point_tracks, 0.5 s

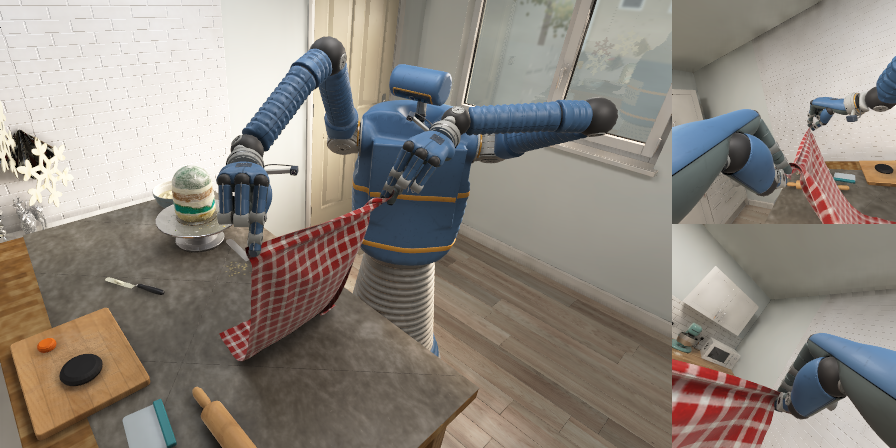R -168 44 859, 5 96 -27, 11 -27 -96, 0, tips 27 62 199, 31 86 201, 11 72 101, -19 69 90. L 137 -78 1098, -55 83 10, 20 2 98, 0, tips 15 -67 197, 32 -80 200, 11 -72 102, -19 -69 90. Camera 960, 5 -86 -50
0: (252.3, 189.2, 0.891)
1: (252.5, 246.0, 0.868)
2: (251.7, 243.8, 0.849)
3: (0.027, 0.062, 0.199)
4: (0.031, 0.086, 0.201)
5: (0.011, 0.072, 0.101)
6: (-0.019, 0.069, 0.090)
10: (414.3, 153.6, 1.086)
11: (388.2, 193.0, 1.108)
12: (387.5, 192.4, 1.088)
13: (0.015, -0.067, 0.197)
14: (0.032, -0.080, 0.200)
15: (0.011, -0.072, 0.102)
16: (-0.019, -0.069, 0.090)

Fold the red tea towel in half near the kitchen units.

0: (280.4, 249.7, 0.874)
1: (281.2, 309.3, 0.852)
2: (281.1, 308.5, 0.833)
3: (0.029, 0.091, 0.188)
4: (0.035, 0.059, 0.190)
10: (436.0, 198.6, 1.067)
11: (413.6, 240.2, 1.092)
12: (413.8, 241.0, 1.073)
13: (0.028, -0.090, 0.189)
14: (0.035, -0.057, 0.190)
15: (0.011, -0.072, 0.101)
16: (-0.018, -0.068, 0.090)
